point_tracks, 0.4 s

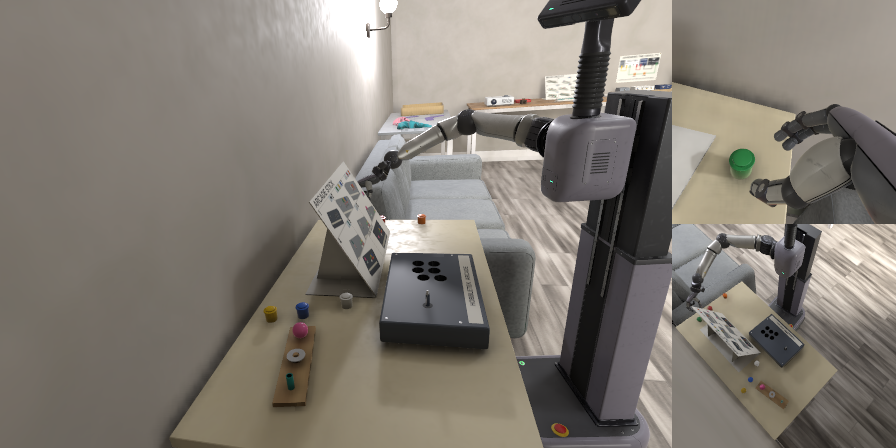R 90 -85 1446, -19 97 -14, -88 -11 45, 44, tips 13 11 104, 20 68 106, 5 68 105, -9 34 56. Base. Camera 553, -9 -92 -37
0: (364.6, 170.3, 1.463)
1: (366.6, 201.2, 1.431)
2: (351.2, 199.8, 1.460)
3: (0.013, 0.011, 0.104)
4: (0.020, 0.068, 0.106)
5: (0.005, 0.068, 0.105)
6: (-0.009, 0.034, 0.056)
base: (0.000, 0.000, 0.000)

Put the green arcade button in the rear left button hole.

0: (361.7, 176.6, 1.463)
1: (364.1, 207.8, 1.434)
2: (348.9, 206.4, 1.464)
5: (0.005, 0.067, 0.105)
6: (-0.009, 0.034, 0.055)
